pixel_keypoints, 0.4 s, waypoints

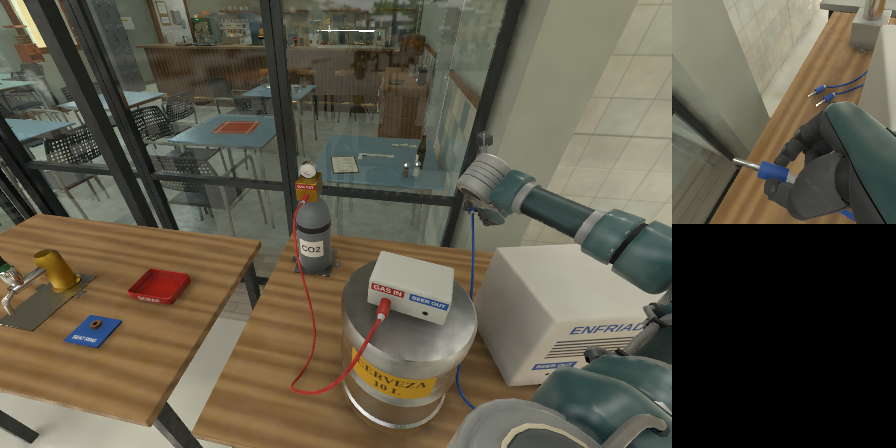R 347 -39 726, -14 21 97, 98 16 11, 3, tips 17 35 124, 16 60 125, 7 45 63, -10 43 56, -22 42 51. Base. Head -44 36. Camera 667, 0 -81 -59

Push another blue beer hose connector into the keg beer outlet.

R675433442634455453640457453t503528488i504473487m500500501r500500499l500500500 B500500500
